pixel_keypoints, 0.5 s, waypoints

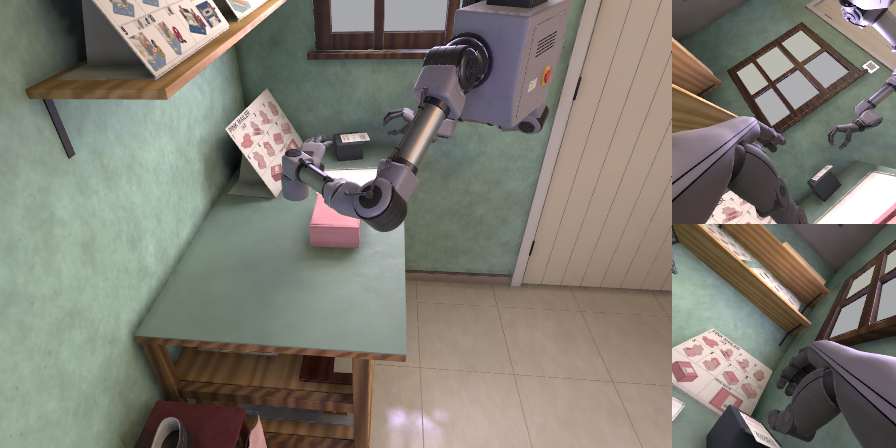R 208 -384 1746, -85 31 43, -49 -76 -42, 27, tips 15 26 124, 22 68 125, 5 68 125, -13 68 122, -33 69 109. L -37 -196 1365, 22 5 97, -13 99 -2, 96, tips 15 12 123, 26 -105 124, 5 -106 126, -16 -107 122, -40 -102 103. Base. Camera 1653, -4 -81 -58

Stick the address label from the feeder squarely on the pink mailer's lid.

R560352550535374546531364550t500504500i500496499m500496500r500496500l501495500 L477393500t500501500i500500500m500500500r500500500l500501500 B500500500
